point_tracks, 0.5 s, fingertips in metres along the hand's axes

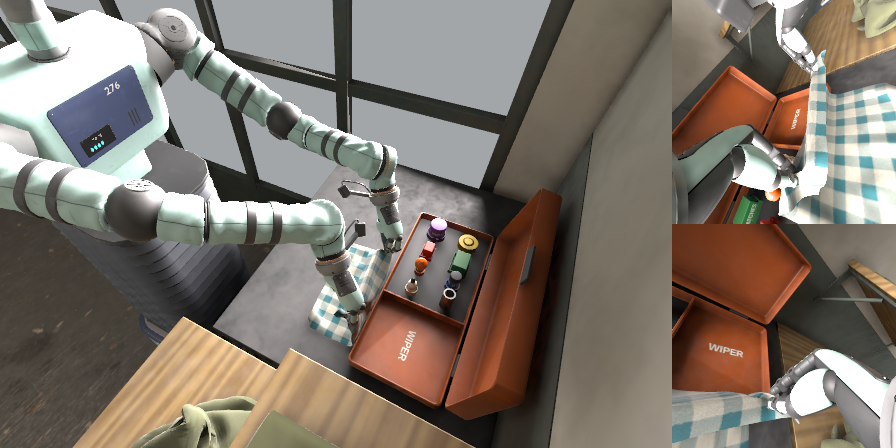R 32 177 719, 3 64 77, 40 70 -60, 0, tips 13 30 105, 18 42 106, 4 42 106. L 117 55 832, 3 64 77, -40 -70 59, 0, tips 10 -31 106, 14 -43 105, 3 -41 106. Base. Camera 1527, -3 -64 -77
0: (351.0, 280.8, 0.626)
1: (348.8, 307.7, 0.725)
2: (353.1, 316.2, 0.713)
3 thumb: (0.013, 0.030, 0.105)
4 index: (0.018, 0.042, 0.106)
5 middle: (0.004, 0.042, 0.106)
10: (390.6, 212.5, 0.740)
11: (384.0, 243.6, 0.838)
12: (388.2, 250.0, 0.826)
13 thumb: (0.010, -0.031, 0.106)
14 index: (0.014, -0.043, 0.105)
15 middle: (0.003, -0.041, 0.106)
base: (0.000, 0.000, 0.000)

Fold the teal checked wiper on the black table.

0: (332.8, 276.8, 0.660)
1: (333.0, 302.6, 0.758)
2: (336.6, 310.8, 0.746)
3 thumb: (0.014, 0.048, 0.099)
4 index: (0.016, 0.031, 0.101)
5 middle: (0.004, 0.035, 0.103)
10: (375.4, 209.4, 0.764)
11: (370.8, 240.0, 0.863)
12: (374.6, 246.2, 0.851)
13 thumb: (0.014, -0.051, 0.099)
14 index: (0.017, -0.032, 0.102)
15 middle: (0.004, -0.034, 0.102)
